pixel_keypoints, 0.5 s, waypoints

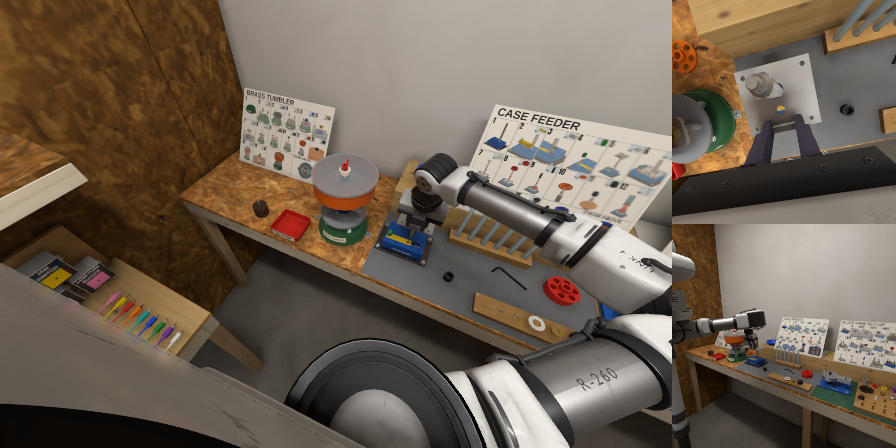R 223 1 680, 11 44 89, 90 34 -28, 29. Base. Camera 675, 0 -64 -77

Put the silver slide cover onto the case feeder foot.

R579497595566519579579527584 B500500500
